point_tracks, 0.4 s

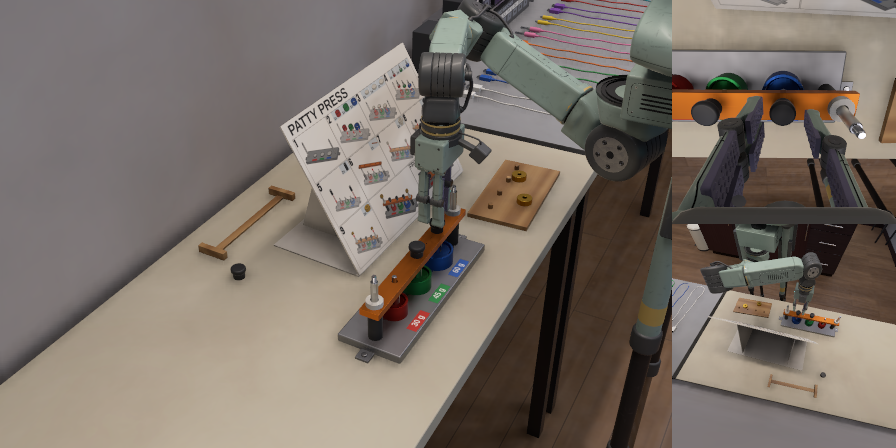R 175 -28 1388, 4 83 56, 51 -50 70, 39. Base. Camera 1756, -4 -82 -56
0: (438.8, 145.2, 1.321)
1: (429.2, 215.1, 1.367)
2: (443.9, 198.5, 1.409)
base: (0.000, 0.000, 0.000)

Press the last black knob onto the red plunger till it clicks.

0: (424.7, 97.2, 1.327)
1: (414.9, 169.1, 1.372)
2: (431.3, 152.6, 1.417)
